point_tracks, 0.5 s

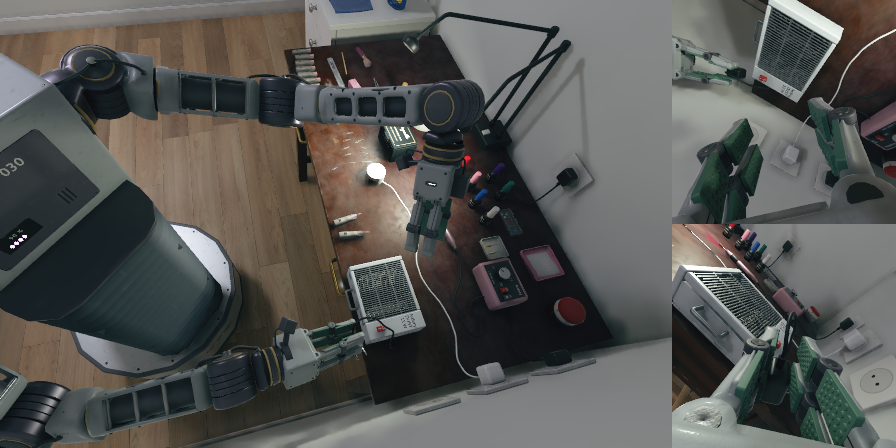R 28 228 675, 89 -16 42, 45 50 -74, 23. L 166 24 621, -4 88 47, 51 -39 77, 60. Camera 1549, 7 -45 -89
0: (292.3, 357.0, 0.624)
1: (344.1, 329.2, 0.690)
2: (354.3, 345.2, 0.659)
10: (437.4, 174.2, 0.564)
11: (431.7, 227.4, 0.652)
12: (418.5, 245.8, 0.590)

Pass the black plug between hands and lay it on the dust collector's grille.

0: (310.9, 349.7, 0.594)
1: (361.4, 322.9, 0.664)
2: (367.9, 325.4, 0.646)
10: (437.4, 174.0, 0.564)
11: (431.6, 227.2, 0.652)
12: (418.5, 245.6, 0.591)
